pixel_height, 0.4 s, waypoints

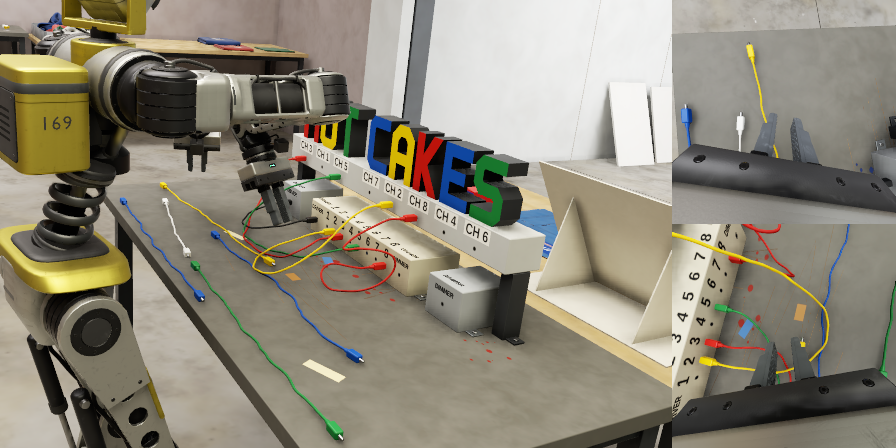R -74 459 1429, 40 86 -30, -60 0 -80, 21. L -313 456 1789, -7 87 49, 99 0 15, 21. Base. Camera 557, 3 31 95, 100 -8 0

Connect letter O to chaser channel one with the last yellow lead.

R267226072501529501500 L176166076500466500500 B500500500
